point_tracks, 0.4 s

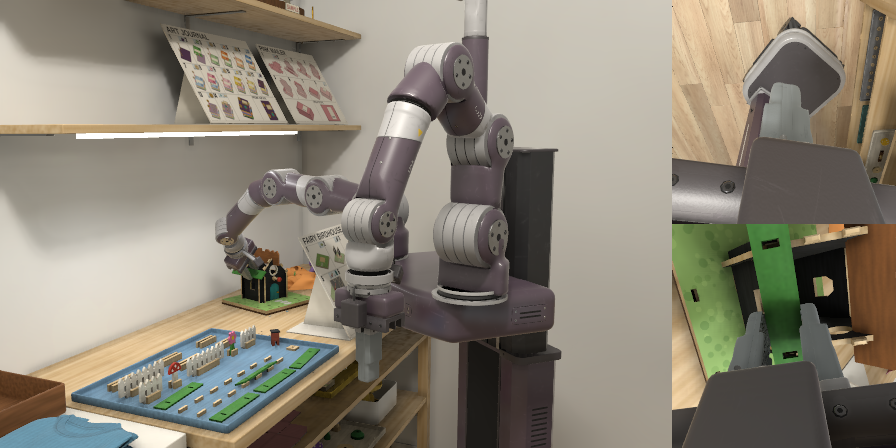R -264 144 2088, 19 56 81, 47 -78 42, 27. L 48 218 1004, 0 99 14, -76 -9 64, 0. Base. Camera 550, -1 -99 -14
0: (237.2, 249.5, 1.991)
1: (245.3, 276.1, 2.078)
2: (253.2, 263.8, 2.098)
10: (368.1, 291.3, 0.987)
11: (362.4, 368.9, 1.011)
12: (373.1, 372.0, 0.998)
base: (0.000, 0.000, 0.000)

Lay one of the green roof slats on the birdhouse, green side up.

0: (238.7, 250.7, 1.995)
1: (248.9, 273.7, 2.088)
2: (252.4, 268.4, 2.097)
10: (367.9, 291.3, 0.987)
11: (362.3, 368.9, 1.011)
12: (373.0, 372.0, 0.998)
